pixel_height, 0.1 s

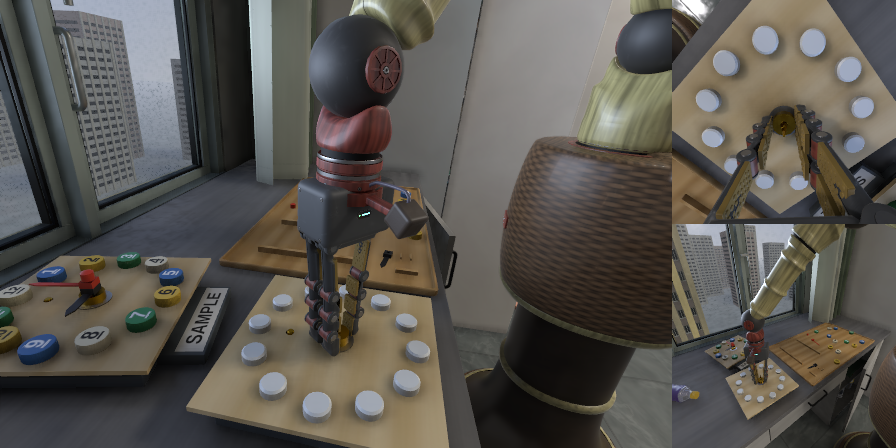R 17 267 324, 0 100 0, -77 0 -64, 27. Base. Camera 334, 2 39 92, 100 -5 0

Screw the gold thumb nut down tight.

R338326061500506499473 B500500500
